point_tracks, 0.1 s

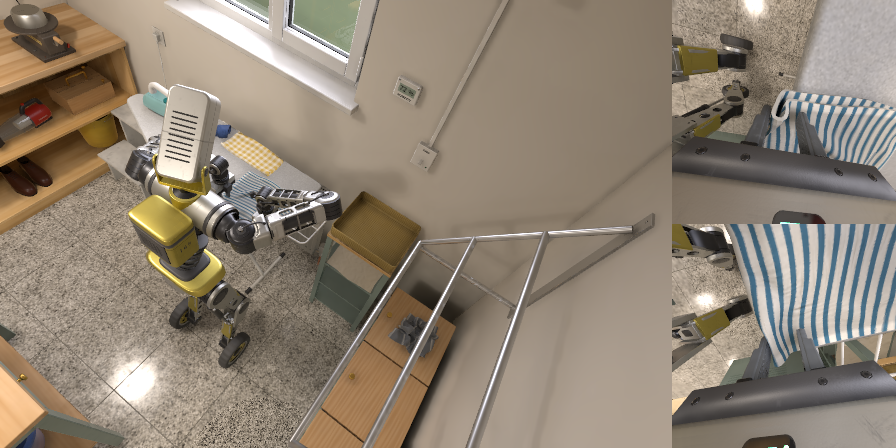R -303 10 1532, -16 55 82, 56 -64 54, 36. L -494 -117 1580, -16 55 82, 55 -64 53, 36. Base. Camera 2195, 18 -57 -80
0: (264.3, 208.9, 1.434)
1: (260.0, 229.5, 1.518)
2: (268.6, 221.2, 1.547)
10: (220.1, 178.8, 1.482)
11: (227.5, 192.8, 1.595)
12: (218.5, 200.3, 1.565)
base: (0.000, 0.000, 0.000)

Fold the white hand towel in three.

0: (265.1, 206.0, 1.425)
1: (260.7, 226.8, 1.508)
2: (269.3, 218.6, 1.538)
10: (220.4, 175.9, 1.472)
11: (227.8, 190.2, 1.585)
12: (218.7, 197.7, 1.555)
